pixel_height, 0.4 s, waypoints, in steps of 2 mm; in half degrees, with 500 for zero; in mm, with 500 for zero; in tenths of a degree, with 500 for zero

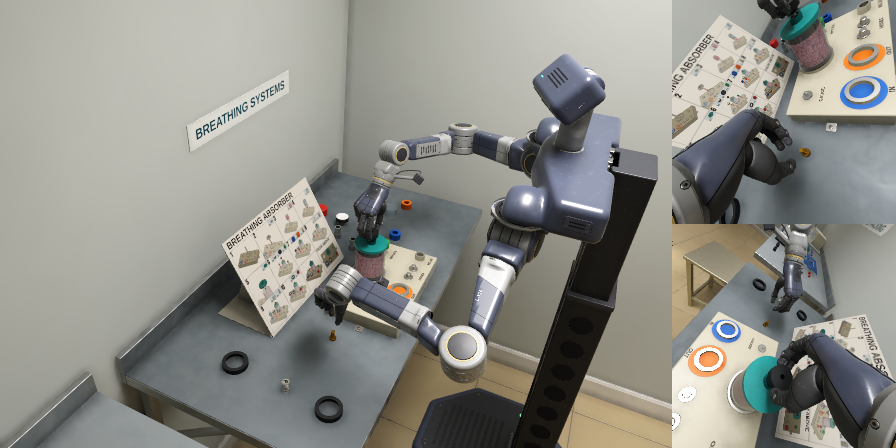R 132 905 1311, 0 100 0, -59 0 -81, 35, tips 15 21 124, 24 71 125, 6 72 125, -10 43 56, -22 41 51. L 31 1000 1053, 0 100 0, 24 0 -97, 20, tips 15 -30 124, 24 -64 125, 6 -64 125, -10 -40 66, -21 -39 59. Base. Camera 1928, 2 56 83, 100 -3 0

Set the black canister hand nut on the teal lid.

R371231510500500500485t501515496i499492499m500492498r500500500l501499500 L335315464500500500499t500500500i500500500m500500500r500500500l500500501 B500500500
